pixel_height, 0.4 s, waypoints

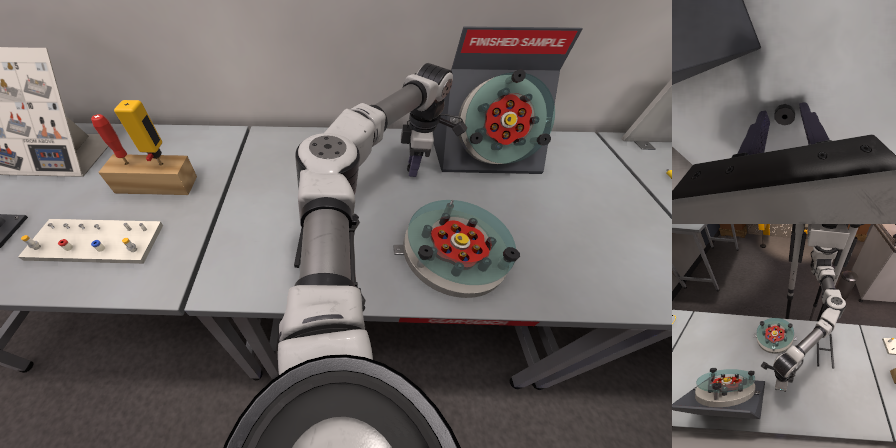R 207 530 643, 1 100 0, -13 0 -99, 43. Base. Head 3 50. Camera 549, 0 77 64, 100 0 0

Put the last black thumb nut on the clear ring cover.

R412165018500501500460 B500500500 E499500
